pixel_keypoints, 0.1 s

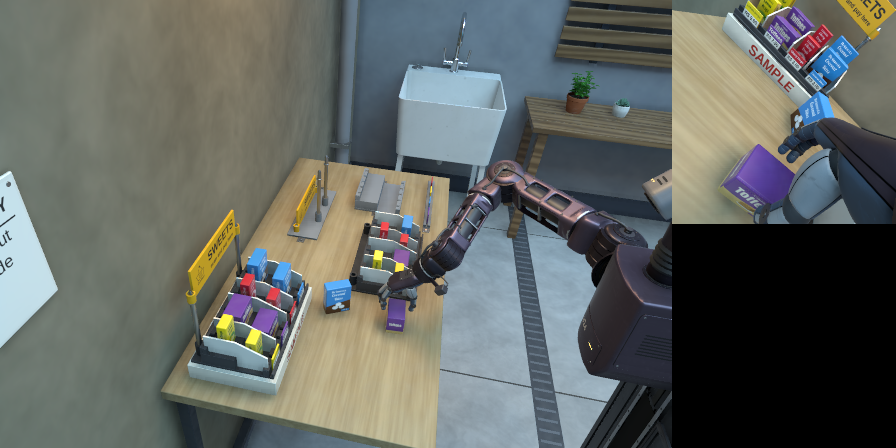R 158 211 1260, -3 81 58, -99 -12 10, 56, tips 13 5 105, 20 74 106, 5 72 105, -8 33 55, -18 33 50. Base. Camera 965, 4 -81 -58

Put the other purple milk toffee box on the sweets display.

R564577510572631510546626509t500504500i500497500m500495500r500501500l500500500 B500500500
